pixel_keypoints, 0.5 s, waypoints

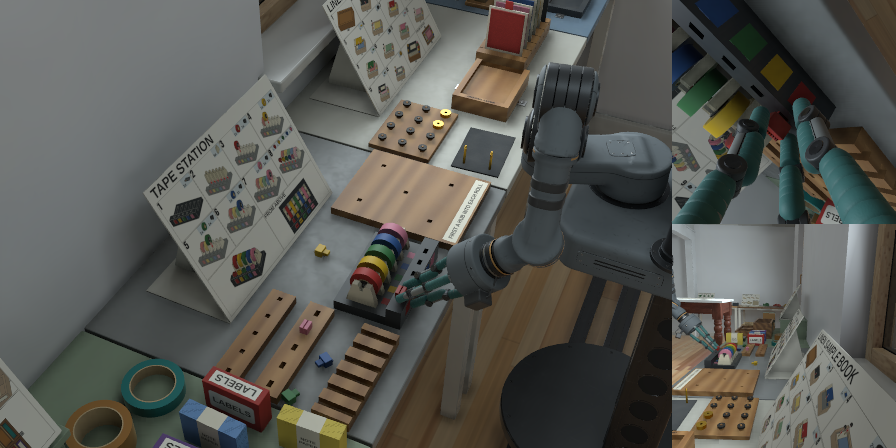R 136 129 1606, -63 34 69, 66 71 25, 26. Base. Camera 1232, -1 -74 -67

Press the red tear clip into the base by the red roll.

R620576501570600503577611499 B500500500
